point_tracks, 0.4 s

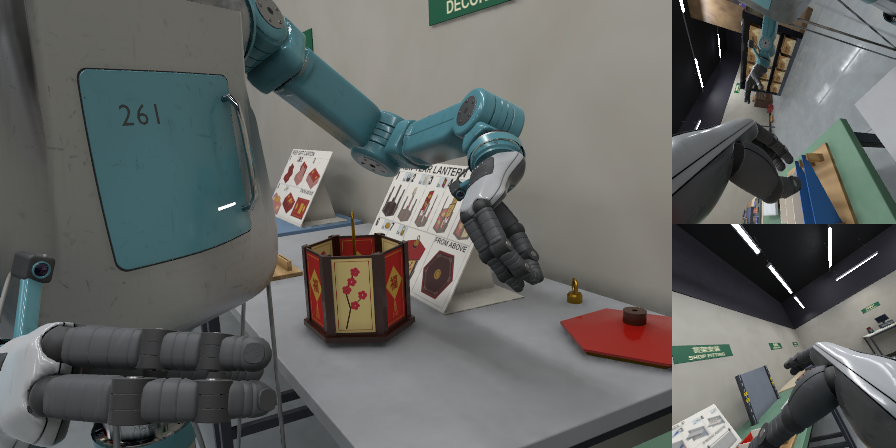R -47 73 270, 99 3 15, 15 -26 -95, 96, tips 15 -12 123, 21 106 124, 4 106 125. L 198 51 566, 42 86 -29, 66 -8 75, 20, tips 15 -29 124, 21 -65 126, 4 -65 126. Base. Camera 385, -7 -98 -19
0: (-20.0, 370.3, 0.252)
1: (242.4, 368.9, 0.325)
2: (239.1, 368.9, 0.214)
3: (0.015, -0.012, 0.123)
4: (0.021, 0.106, 0.124)
5: (0.004, 0.106, 0.125)
10: (467.7, 176.5, 0.600)
11: (531.8, 269.4, 0.581)
12: (516.4, 274.9, 0.551)
13: (0.015, -0.029, 0.124)
14: (0.021, -0.065, 0.126)
15: (0.004, -0.065, 0.126)
base: (0.000, 0.000, 0.000)

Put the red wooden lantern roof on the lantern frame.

10: (494.5, 178.8, 0.634)
11: (560.1, 259.5, 0.646)
12: (548.8, 272.9, 0.579)
13: (0.015, -0.009, 0.124)
14: (0.021, -0.084, 0.126)
15: (0.004, -0.084, 0.126)
